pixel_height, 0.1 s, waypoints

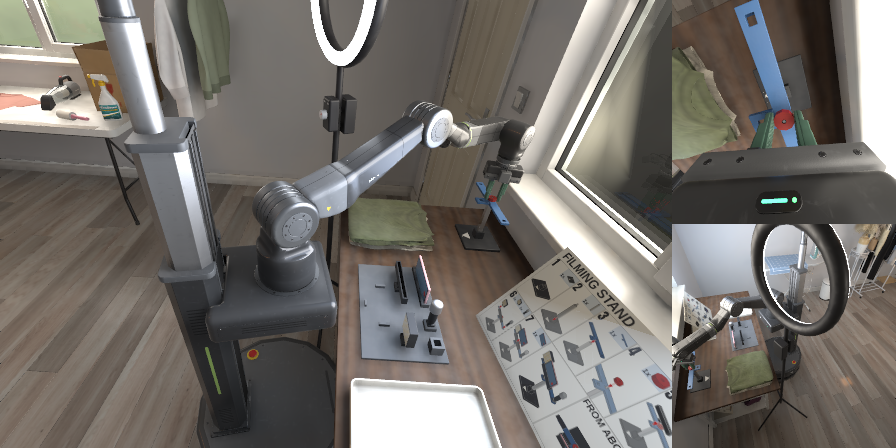R 584 554 973, 0 100 1, 97 0 -26, 28. Base. Camera 743, 4 59 81, 100 -6 0

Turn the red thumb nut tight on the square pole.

R492196189500500500510 B500500500
